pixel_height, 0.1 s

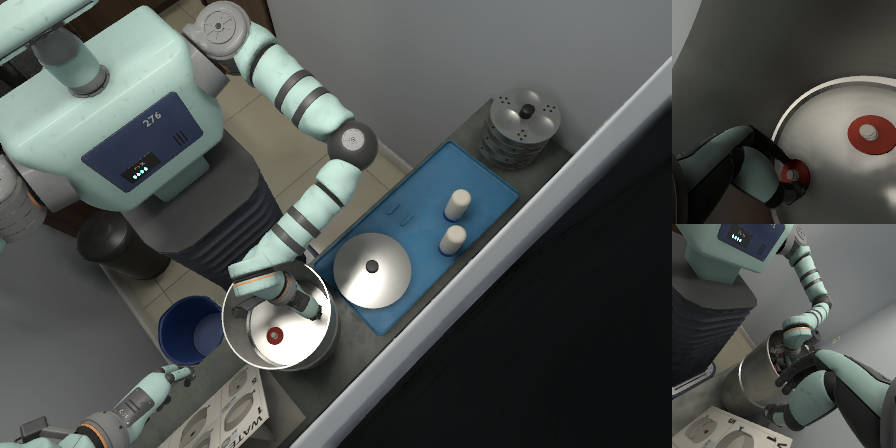R -296 610 -29, 0 100 0, 60 0 80, 24, tips 13 21 104, 18 58 105, 3 58 106. L -122 819 128, -5 98 19, -86 -13 49, 15, tips 13 -20 104, 13 -58 105, 5 -37 56. Base. Camera 989, -7 93 36, 100 7 0

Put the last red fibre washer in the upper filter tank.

R173388379500500500501t501500500i500500500m500500500 L307305170500500500501t500501500i500499500m500500500 B500500500
